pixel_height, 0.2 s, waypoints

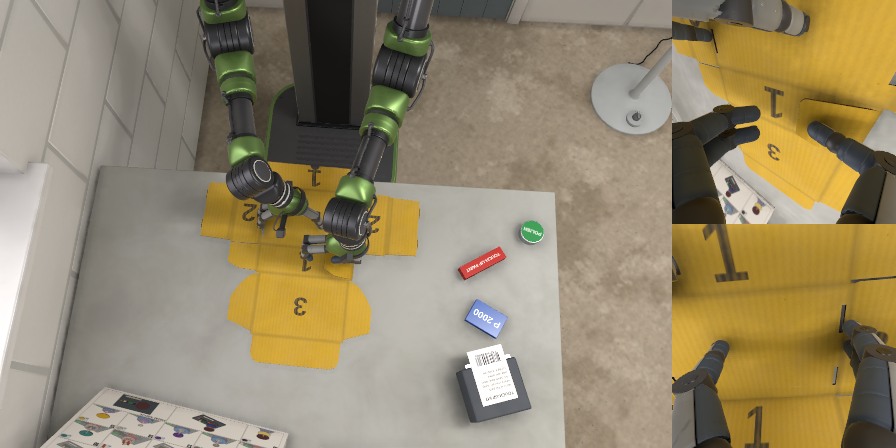R -118 1419 460, -1 100 -7, -100 -1 9, 126, tips 0 -72 145, 12 71 147, -12 74 145. L -46 1400 369, -52 85 -5, 85 51 -12, 46, tips 0 32 129, 12 -31 131, -12 -31 131. Base. Camera 1435, -1 95 31, 100 1 0

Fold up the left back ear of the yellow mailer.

R290222005501499501497t500501501i500498501m500496502 L317259019500500499499t500500501i500500500m500500500 B500500500
